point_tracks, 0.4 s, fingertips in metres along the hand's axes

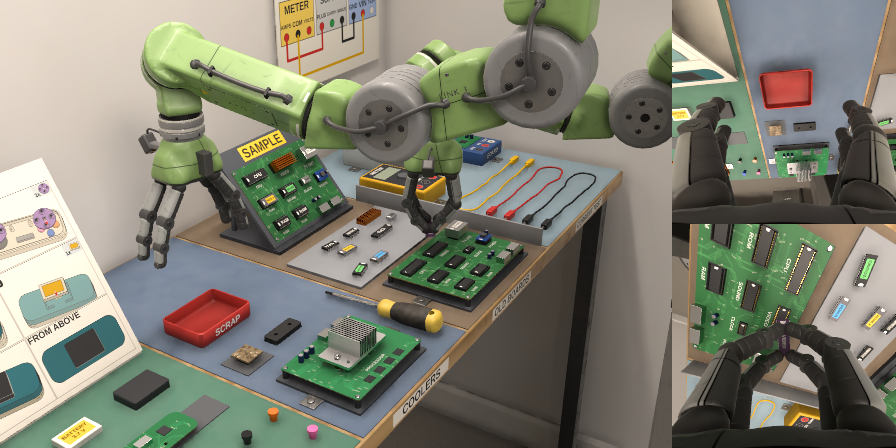R 159 -6 1345, 2 90 43, -98 -6 18, 0, tips 18 -6 146, 18 8 147, -18 9 147, -18 -8 147. L -199 17 1138, 3 90 43, 66 -34 67, 126, tips 18 74 147, 18 -74 147, -18 -74 147, -18 74 147. Base. Camera 647, -3 -90 -43
0: (432.5, 151.3, 1.293)
1: (436.6, 219.7, 1.343)
2: (424.5, 219.0, 1.346)
3 thumb: (0.018, -0.006, 0.146)
4 index: (0.018, 0.008, 0.147)
5 middle: (-0.018, 0.009, 0.147)
6 ring: (-0.018, -0.008, 0.147)
10: (184.4, 154.7, 1.087)
11: (232.5, 217.5, 1.187)
12: (151.4, 253.7, 1.089)
13 thumb: (0.018, 0.074, 0.147)
14 index: (0.018, -0.074, 0.147)
15 middle: (-0.018, -0.074, 0.147)
16 ring: (-0.018, 0.074, 0.147)
base: (0.000, 0.000, 0.000)

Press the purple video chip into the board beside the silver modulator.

0: (436.7, 161.9, 1.290)
1: (440.1, 231.0, 1.336)
2: (429.4, 228.3, 1.347)
3 thumb: (0.018, 0.004, 0.141)
4 index: (0.018, -0.010, 0.138)
5 middle: (-0.018, -0.008, 0.138)
6 ring: (-0.018, 0.009, 0.138)
10: (184.3, 154.6, 1.087)
11: (232.4, 217.5, 1.187)
12: (151.4, 253.7, 1.089)
